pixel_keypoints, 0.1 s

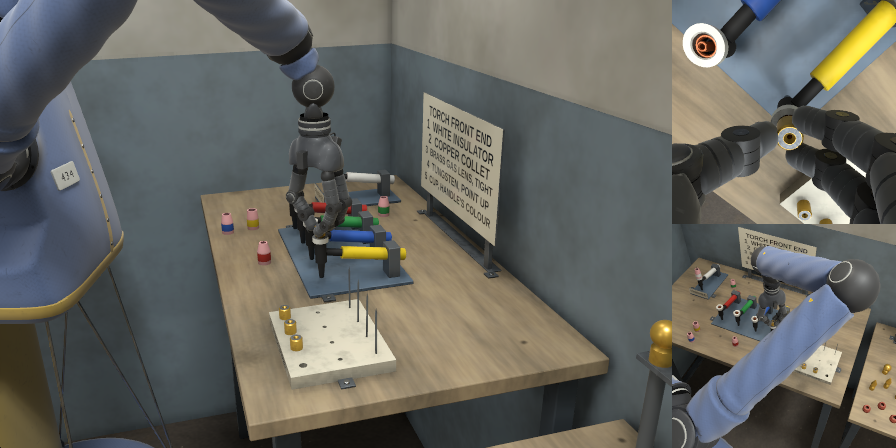R -35 -2 1274, 2 93 37, 83 19 -52, 7, tips 0 -15 176, 15 15 177, -15 12 178. Base. Camera 611, -2 -93 -37

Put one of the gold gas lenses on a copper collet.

R480407500480494501485499500t500513494i500489495m500491496 B500500500
